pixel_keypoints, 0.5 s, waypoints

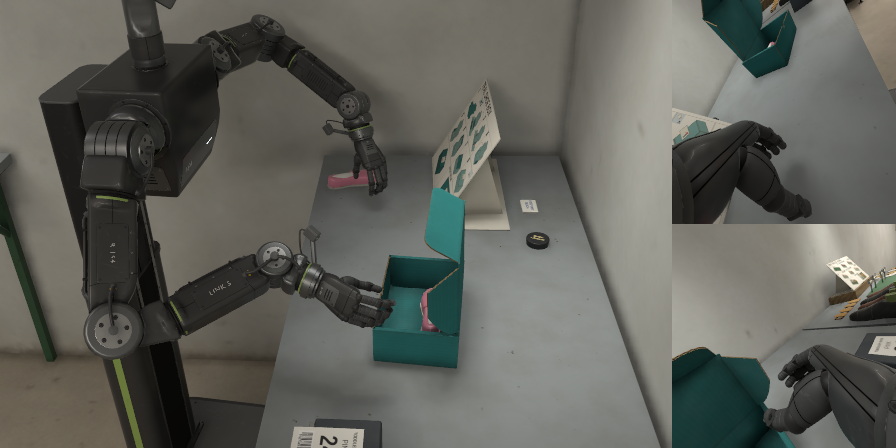R 83 130 1318, 87 12 48, 37 48 -79, 38, tips 13 14 104, 18 65 106, 3 65 106, -10 65 102, -23 67 92. L 73 -104 1891, -6 76 64, -52 -57 63, 66, tips 13 0 105, 18 -78 105, 4 -79 105, -11 -79 102, -23 -80 90. Base. Camera 990, -5 -85 -53

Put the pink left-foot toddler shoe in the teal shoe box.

R487599500538593502553622499t500500500i500500500r500501500l501501500 L511352575507401570517423561t500499500i500502500m500501500r500502500l500501501 B500500500
